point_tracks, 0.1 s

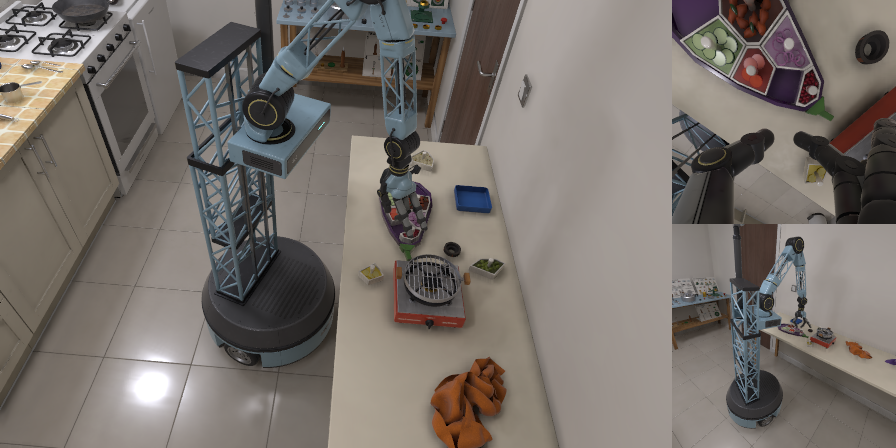R 192 -41 1628, -1 71 70, 59 57 -57, 25, tips 0 -25 176, 30 117 163, 0 23 178, -30 116 164. Base. Camera 1278, 5 -69 -72
0: (395.7, 183.6, 1.544)
1: (387.6, 207.3, 1.641)
2: (396.5, 214.7, 1.615)
3: (0.000, -0.025, 0.176)
4: (0.030, 0.117, 0.163)
5: (0.000, 0.023, 0.178)
6: (-0.030, 0.116, 0.164)
base: (0.000, 0.000, 0.000)

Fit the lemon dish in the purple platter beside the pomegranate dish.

0: (391.3, 191.0, 1.495)
1: (384.4, 214.4, 1.594)
2: (389.8, 223.9, 1.562)
3: (0.000, -0.026, 0.176)
4: (0.030, 0.123, 0.158)
6: (-0.030, 0.124, 0.157)
